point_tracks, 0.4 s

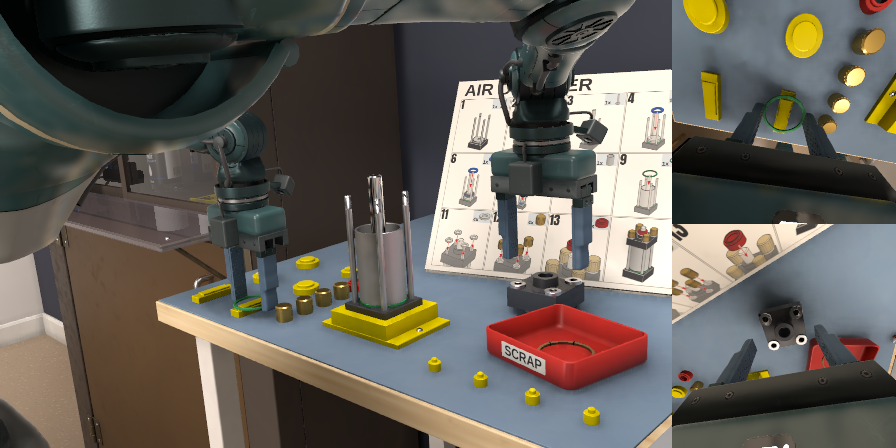R 246 34 832, 9 97 22, 68 10 -73, 82. L -108 94 927, 7 97 23, 69 12 -72, 56. Base. Camera 310, -8 -97 -22
0: (540.5, 150.9, 0.805)
1: (506.2, 246.3, 0.869)
2: (583.2, 257.9, 0.794)
10: (243.4, 205.8, 0.900)
11: (270.7, 300.4, 0.900)
12: (236.1, 289.3, 0.955)
base: (0.000, 0.000, 0.000)

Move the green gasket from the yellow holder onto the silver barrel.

0: (540.4, 151.0, 0.805)
1: (506.1, 246.5, 0.869)
2: (583.1, 258.0, 0.794)
10: (238.3, 162.0, 0.887)
11: (265.3, 257.6, 0.889)
12: (232.2, 249.3, 0.941)
